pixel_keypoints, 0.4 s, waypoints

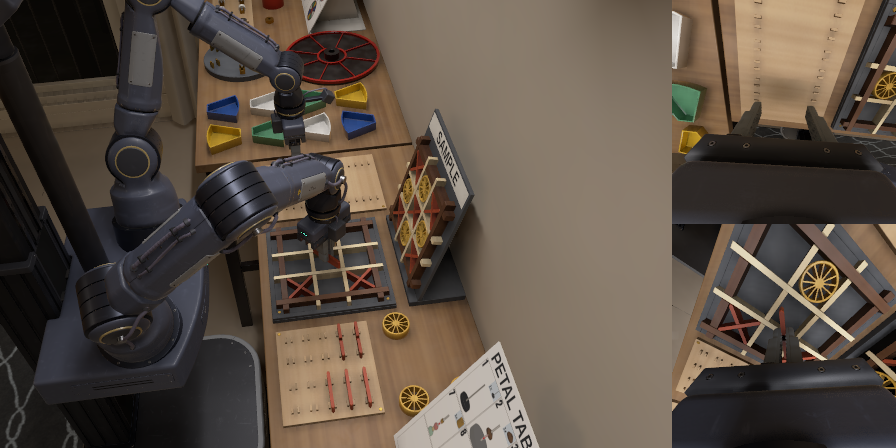R -21 63 1344, 3 70 72, 66 -55 51, 5. L -97 -166 1509, 3 70 72, 18 70 -69, 64. Base. Camera 1073, -3 -70 -72

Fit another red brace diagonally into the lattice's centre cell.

R488483520487546520492538518 L454332500 B500500500
